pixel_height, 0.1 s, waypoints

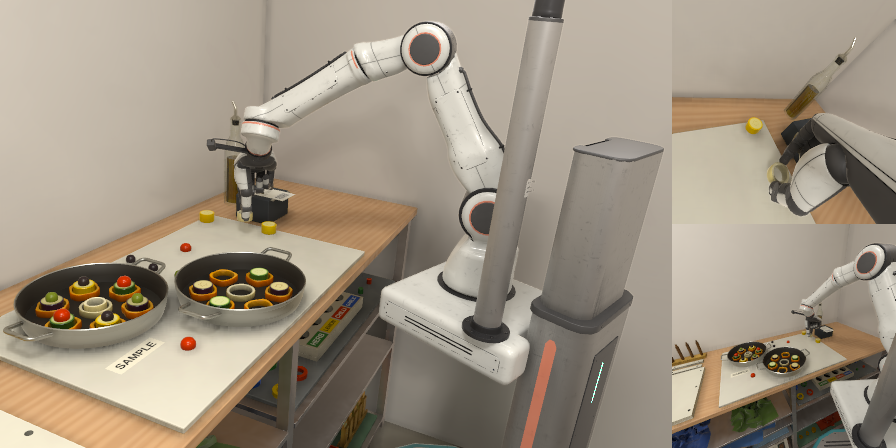R -202 520 1431, -1 100 1, -22 -1 98, 17, tips 21 39 176, 22 93 178, 9 61 94, -14 58 84, -30 58 76. Base. Camera 599, 3 35 93, 100 -8 0

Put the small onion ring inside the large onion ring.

R243211107500499499485t501509498i501491498m500501496r499502497l500501498 B500500500
